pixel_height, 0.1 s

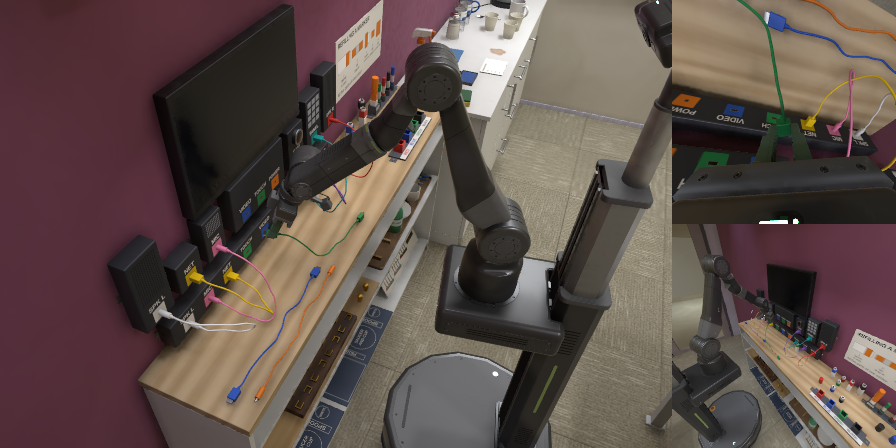R -161 951 1027, -42 91 1, -2 0 -100, 19. Base. Camera 1113, 0 67 74, 100 0 0

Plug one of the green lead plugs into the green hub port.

R269240128500518500481 B500500500
